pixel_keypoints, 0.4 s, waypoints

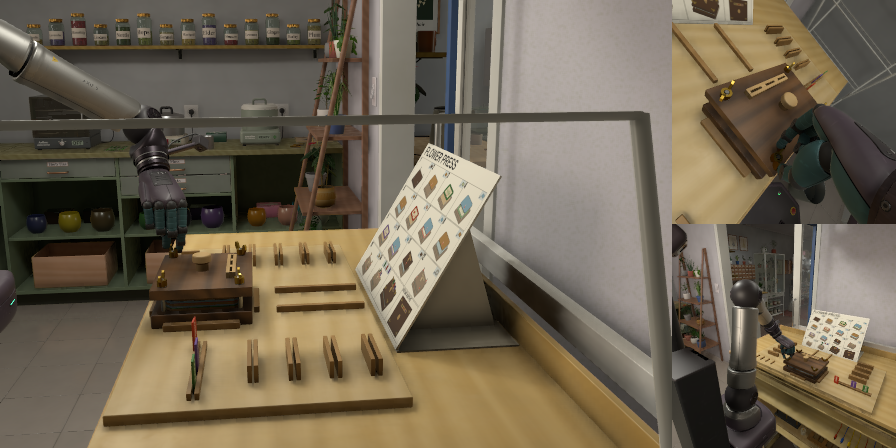R -293 35 1273, 2 97 23, 47 19 -86, 8, tips 4 30 123, 18 62 126, 6 44 74, -10 40 66, -22 39 60. Base. Camera 427, -1 -97 -23

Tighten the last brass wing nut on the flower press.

R335430499337525498340529502t528504500i494503500m500500500r500500501l500500500 B500500500
